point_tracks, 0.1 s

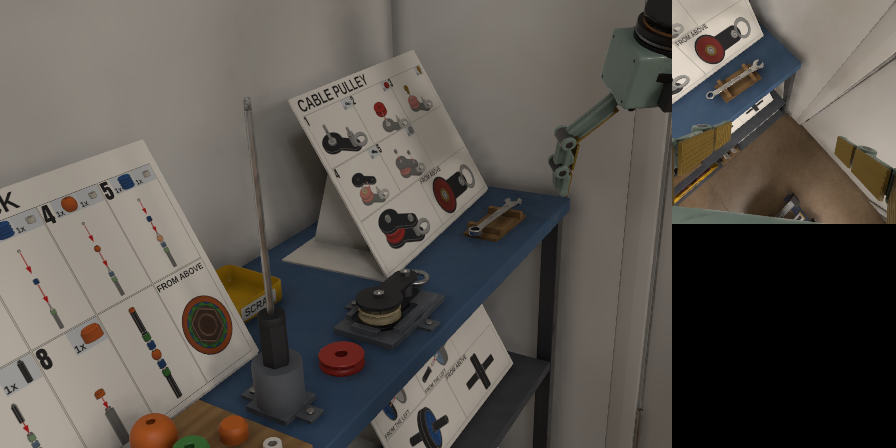R 424 -59 1092, 0 73 68, 99 -9 10, 176. Camera 495, -7 -92 -38
0: (642.1, 116.6, 1.010)
1: (556.2, 189.2, 1.083)
2: (681.3, 177.7, 1.101)

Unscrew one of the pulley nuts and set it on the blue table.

0: (621.3, 115.2, 1.004)
1: (536.2, 191.2, 1.064)
2: (655.0, 176.0, 1.104)
